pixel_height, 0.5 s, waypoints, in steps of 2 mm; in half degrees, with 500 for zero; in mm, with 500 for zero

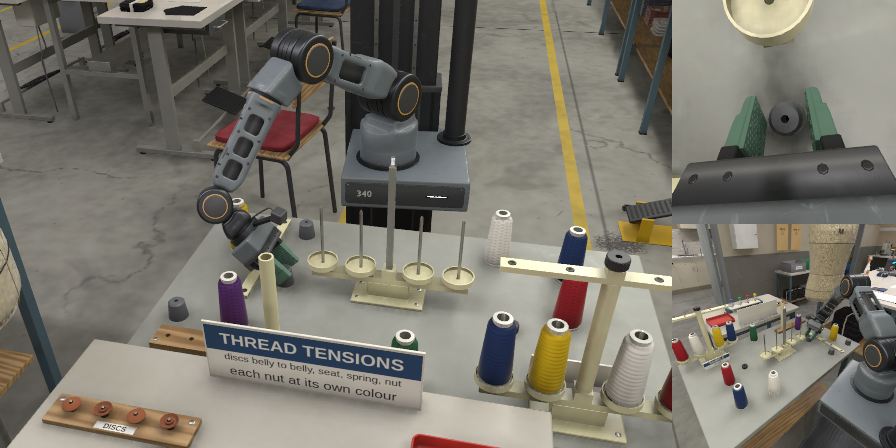R -114 752 1031, 69 70 -16, -23 0 -97, 41. Camera 1566, -1 53 85, 100 2 0

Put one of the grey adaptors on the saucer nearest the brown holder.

R284261414500500500489
